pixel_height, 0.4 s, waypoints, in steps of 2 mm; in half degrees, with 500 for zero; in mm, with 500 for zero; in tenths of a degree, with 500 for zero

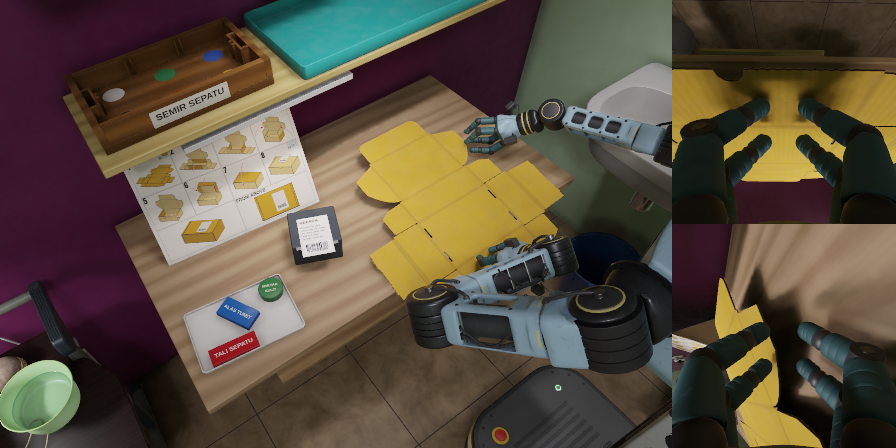R 330 980 1074, -84 51 19, 53 85 3, 22, tips 19 -19 131, 19 19 131, -19 19 131, -19 -19 131. L 315 1014 687, -35 79 51, -83 0 -56, 22, tips 18 19 131, 19 -19 131, -19 -19 131, -19 19 131. Base. Camera 1786, -4 78 63, 100 5 0

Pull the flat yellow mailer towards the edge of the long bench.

R471139403500500500499i500500500m500500500r500500501 L490260385500500500501t500501499i500500500m500500500r500501500 B500500500
